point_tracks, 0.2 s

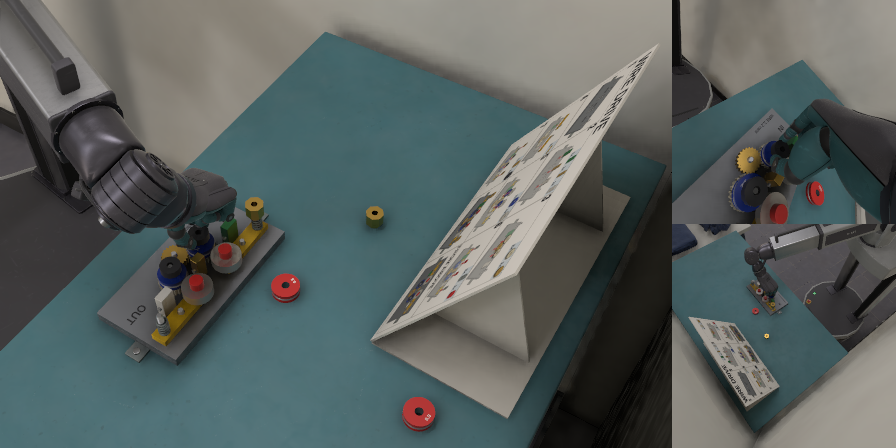R -184 9 1063, -1 63 77, 38 -72 59, 5, tips 15 29 121, 15 65 123, 7 33 70, -8 28 64, -17 31 56. Base. Camera 890, 1 -63 -77
0: (183.8, 167.6, 0.970)
1: (191.6, 236.7, 1.055)
2: (200.6, 223.1, 1.070)
3: (0.015, 0.029, 0.121)
4: (0.015, 0.065, 0.123)
5: (0.007, 0.033, 0.070)
6: (-0.008, 0.028, 0.064)
7: (-0.017, 0.031, 0.056)
base: (0.000, 0.000, 0.000)

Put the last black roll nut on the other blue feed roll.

0: (183.8, 167.2, 0.970)
1: (190.1, 233.5, 1.059)
2: (202.3, 225.4, 1.068)
3: (0.018, 0.041, 0.118)
4: (0.016, 0.054, 0.121)
5: (0.007, 0.032, 0.071)
6: (-0.008, 0.029, 0.063)
7: (-0.016, 0.031, 0.057)
